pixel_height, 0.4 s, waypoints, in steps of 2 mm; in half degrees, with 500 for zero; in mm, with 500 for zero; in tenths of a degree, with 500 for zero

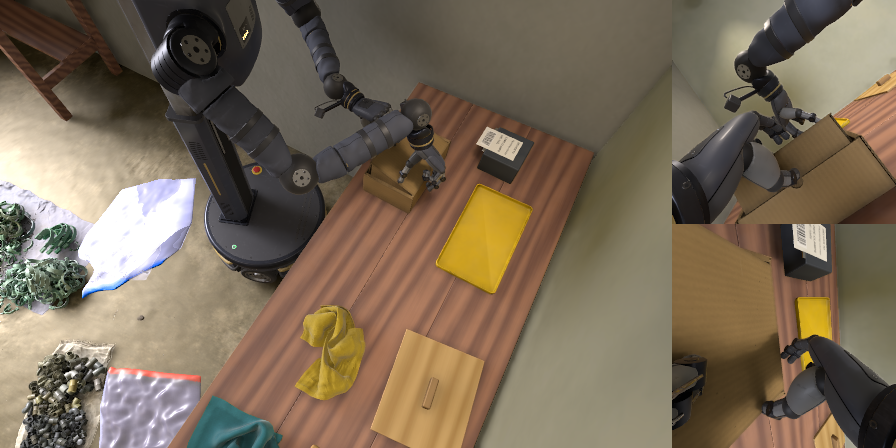R 194 1015 650, -34 86 -37, 92 38 4, 72, tips 19 2 125, 23 89 125, 6 89 125, -10 41 66, -22 39 59. L 120 991 774, 54 67 -51, -48 74 46, 47, tips 15 -16 124, 24 -78 125, 6 -78 126, -10 -40 66, -21 -39 59. Base. Camera 1915, -2 89 46, 100 3 0

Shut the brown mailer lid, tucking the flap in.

R416182450500500500495t497504500i500500500m500499500r500500500l500500499 L382147443500500500499t500501500i500500500m500500500r500500500l500500500 B500500501
